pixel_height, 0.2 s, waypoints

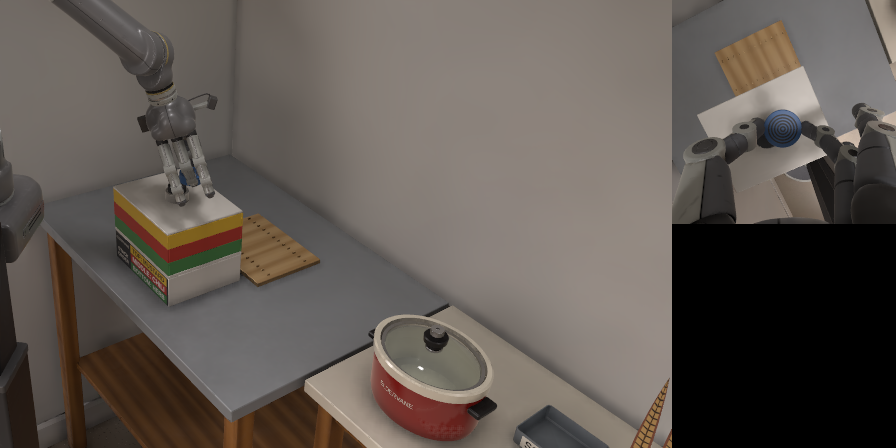R -234 808 1530, 30 95 9, 23 2 -97, 45, tips 0 -37 175, 30 97 176, 0 31 178, -30 95 175. Base. Camera 1085, 5 51 86, 99 -10 0

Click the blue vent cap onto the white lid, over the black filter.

R178167272497499496486t500527492i500500500m500462484r500500500 B500500500
